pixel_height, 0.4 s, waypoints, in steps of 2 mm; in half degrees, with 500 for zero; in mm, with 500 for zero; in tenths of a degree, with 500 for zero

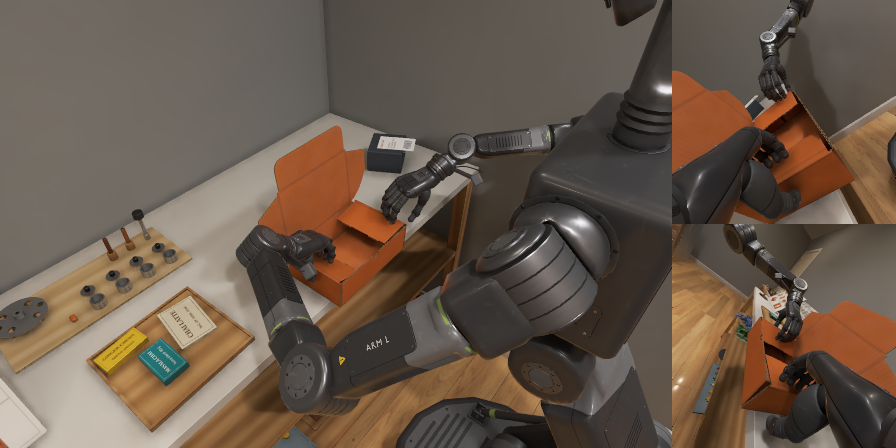R 134 738 892, -35 93 -13, -82 -37 -44, 51, tips 15 14 125, 21 79 125, 4 81 125, -12 81 122, -27 82 109. L -71 752 738, 14 97 18, -60 23 -76, 47, tips 15 -16 124, 21 -78 125, 4 -79 125, -12 -77 122, -27 -79 110. Base. Camera 1639, -3 64 76, 100 5 0

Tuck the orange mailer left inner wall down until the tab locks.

R402222441501501494485t501500500i500499500m498487501r500500500l500501500 L317273434486504511486t500491500i500506500m500504500r500504500l500506500 B500500500
